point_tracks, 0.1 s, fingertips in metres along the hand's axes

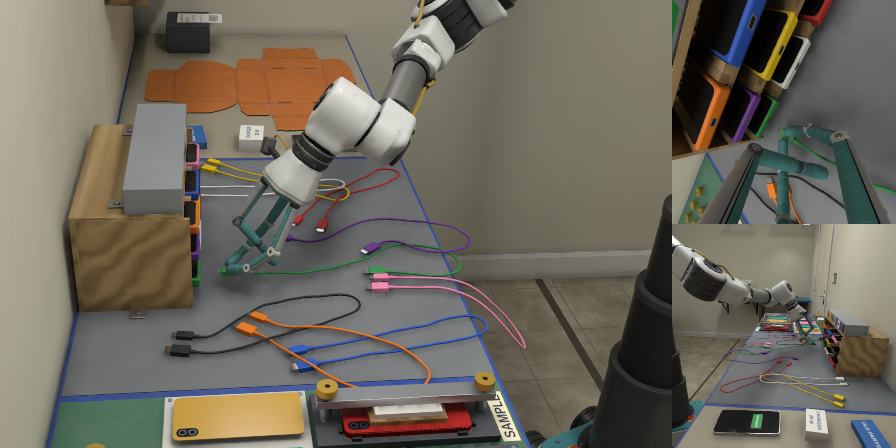R -160 61 1287, -59 76 29, 80 48 37, 35, tips 0 54 154, 10 2 198, -8 3 197. Base. Camera 1596, 5 -86 -50
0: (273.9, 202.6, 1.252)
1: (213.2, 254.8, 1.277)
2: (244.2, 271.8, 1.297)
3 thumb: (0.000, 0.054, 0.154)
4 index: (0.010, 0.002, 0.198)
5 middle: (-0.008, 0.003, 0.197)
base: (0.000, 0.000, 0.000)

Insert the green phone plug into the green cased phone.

0: (269.6, 202.3, 1.253)
1: (212.5, 256.9, 1.278)
2: (235.0, 269.8, 1.292)
3 thumb: (0.000, 0.053, 0.154)
4 index: (-0.004, 0.001, 0.192)
5 middle: (0.005, 0.000, 0.192)
